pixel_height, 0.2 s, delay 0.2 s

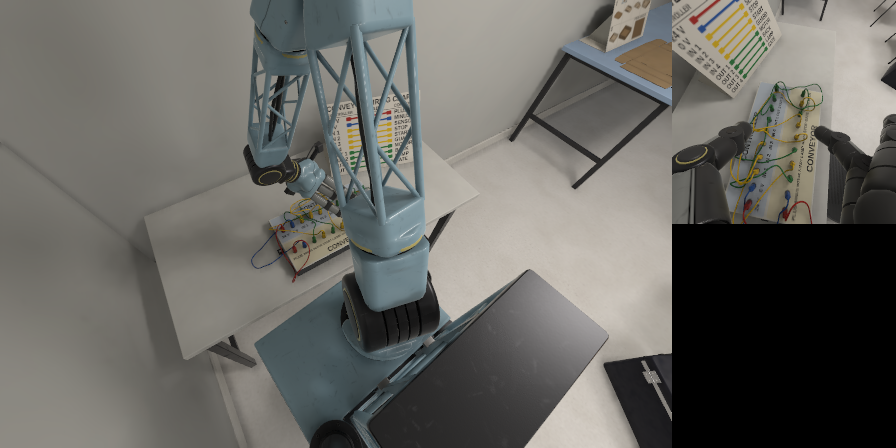R -27 693 586, 50 76 41, 64 0 -77, 84, tips 0 -56 176, 30 124 157, 0 52 178, -30 125 157. Base. Head -37 58. Camera 971, 0 85 53, 100 0 0

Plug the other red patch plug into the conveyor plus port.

done
